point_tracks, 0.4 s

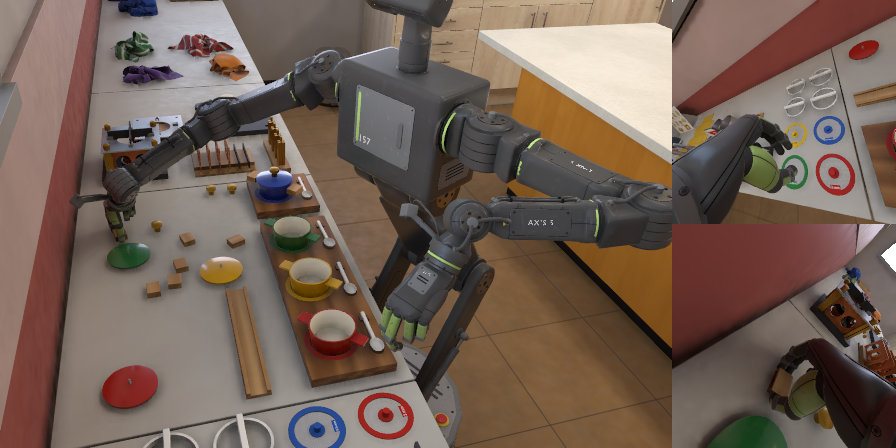R -570 22 1565, -4 83 56, -49 -51 71, 34, tips 15 22 124, 24 71 125, 7 71 125, -10 40 62, -21 40 55. L 111 185 994, -4 83 56, 73 -36 58, 23, tips 15 -28 124, 24 -66 126, 6 -65 125, -10 -40 66, -21 -39 59. Base. Camera 936, 4 -83 -56
0: (109.9, 192.4, 1.497)
1: (120.4, 236.8, 1.546)
2: (115.6, 226.2, 1.584)
3: (0.015, 0.022, 0.124)
4: (0.024, 0.071, 0.125)
5: (0.007, 0.071, 0.125)
6: (-0.010, 0.040, 0.062)
7: (-0.021, 0.040, 0.055)
10: (409.7, 278.5, 0.926)
11: (410.2, 328.2, 1.006)
12: (393.1, 340.3, 0.981)
13: (0.015, -0.028, 0.124)
14: (0.024, -0.066, 0.126)
15: (0.006, -0.065, 0.125)
16: (-0.010, -0.040, 0.066)
17: (-0.021, -0.039, 0.059)
base: (0.000, 0.000, 0.000)

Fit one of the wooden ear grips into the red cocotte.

0: (115.7, 186.1, 1.465)
1: (126.4, 229.9, 1.520)
2: (121.1, 222.6, 1.546)
3: (0.016, 0.037, 0.121)
4: (0.023, 0.062, 0.123)
5: (0.006, 0.063, 0.123)
6: (-0.010, 0.041, 0.057)
7: (-0.021, 0.041, 0.052)
10: (409.9, 278.6, 0.926)
11: (410.2, 328.2, 1.006)
12: (393.2, 340.3, 0.981)
13: (0.015, -0.027, 0.124)
17: (-0.021, -0.040, 0.059)
